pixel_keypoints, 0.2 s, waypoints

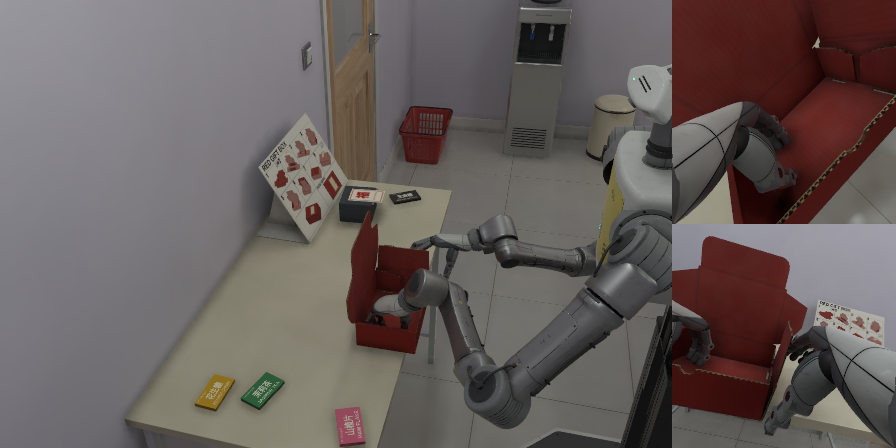R 257 132 1840, -49 82 30, -83 -55 14, 99, tips 9 -6 134, 25 108 135, 7 109 135, -12 109 132. L 147 283 1732, 7 82 57, 86 24 -45, 37, tips 14 -23 134, 25 -76 135, 6 -77 134, -11 -80 132. Base. Camera 2064, -5 -83 -55

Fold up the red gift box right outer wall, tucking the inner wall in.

R602520489600588494564556495t500500500i501501500m500500500r500500500 L553613504562668505546659503t500497500i499499500m500500501r500500500 B500500500
